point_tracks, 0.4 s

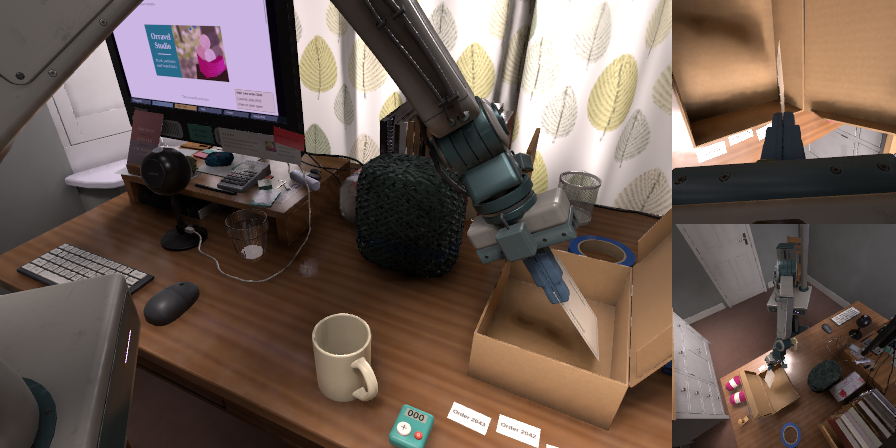R 273 83 537, 54 82 18, 70 -32 -64, 0. Camera 524, -4 -86 -52
0: (510.2, 209.7, 0.515)
1: (547.6, 291.6, 0.543)
2: (564.2, 288.1, 0.531)

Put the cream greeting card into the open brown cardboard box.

0: (511.2, 245.4, 0.539)
1: (547.0, 322.2, 0.567)
2: (563.2, 319.6, 0.554)
